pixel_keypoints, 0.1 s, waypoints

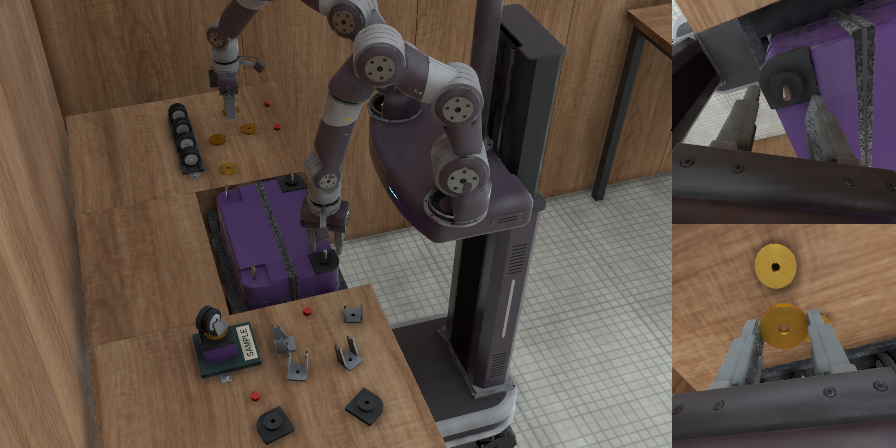R -280 -306 2175, 0 74 67, 16 66 -73, 45. L -21 46 1776, 2 68 73, -98 -13 16, 46. Base. Camera 1273, -1 -75 -66

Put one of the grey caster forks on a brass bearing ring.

R399278479403329478404346481 L488476487473531488505538487
